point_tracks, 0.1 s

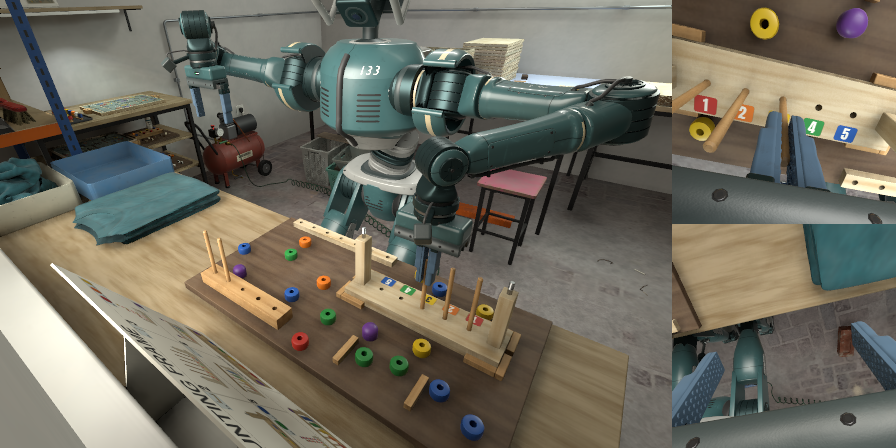R -323 -289 961, 3 85 52, -79 -30 54, 110. L 156 90 631, 1 87 50, -79 -30 53, 7. Base. Camera 530, -3 -85 -52
0: (203.1, 65.1, 0.899)
1: (228.5, 117.5, 0.927)
2: (198.5, 110.6, 0.996)
10: (432.9, 214.0, 0.571)
11: (417.6, 271.7, 0.638)
12: (431.8, 277.4, 0.624)
base: (0.000, 0.000, 0.000)

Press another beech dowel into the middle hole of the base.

0: (202.8, 65.0, 0.896)
1: (228.3, 117.6, 0.925)
2: (198.3, 110.6, 0.994)
10: (433.3, 219.3, 0.575)
11: (420.0, 275.9, 0.642)
12: (430.6, 280.3, 0.632)
